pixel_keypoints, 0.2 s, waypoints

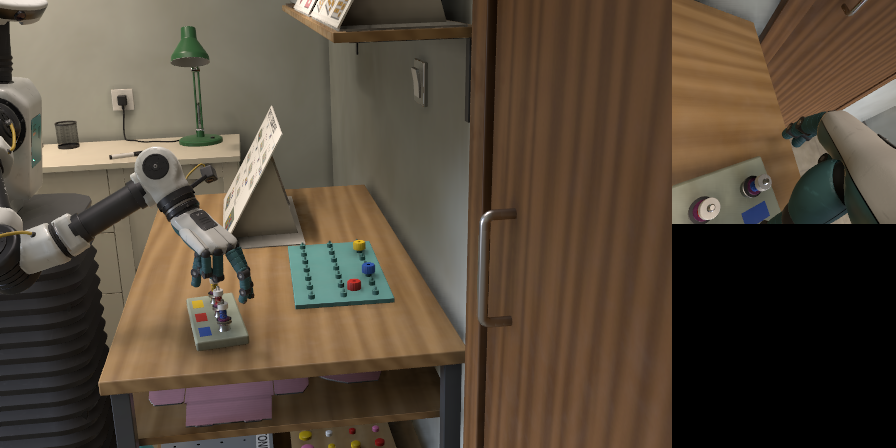R -196 107 1308, 3 95 31, 83 14 -53, 96, tips 16 -10 123, 23 103 125, 6 103 126, -10 40 66, -21 39 59. Base. Camera 594, -3 -95 -30

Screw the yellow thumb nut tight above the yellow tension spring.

R379492500360583500411602500t499498499i501502499m500504499r500500499l499500499
